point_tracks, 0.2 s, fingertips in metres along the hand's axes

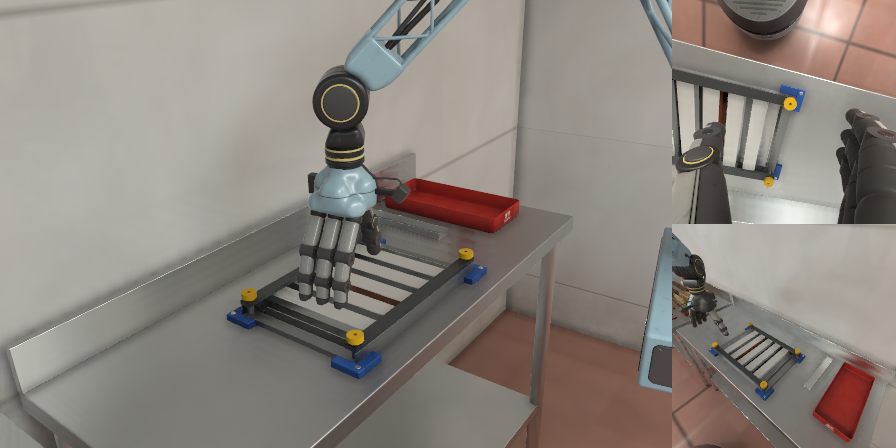R 22 68 1063, 5 92 40, -47 37 -80, 152, tips 0 -92 176, 30 90 178, 0 90 178, -30 90 178. Camera 665, -5 -92 -40
0: (345.6, 196.2, 1.015)
1: (371.2, 243.8, 1.132)
2: (323.0, 288.8, 0.994)
3 thumb: (0.000, -0.092, 0.176)
4 index: (0.030, 0.090, 0.178)
5 middle: (0.000, 0.090, 0.178)
6 ring: (-0.030, 0.090, 0.178)

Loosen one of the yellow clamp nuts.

hold
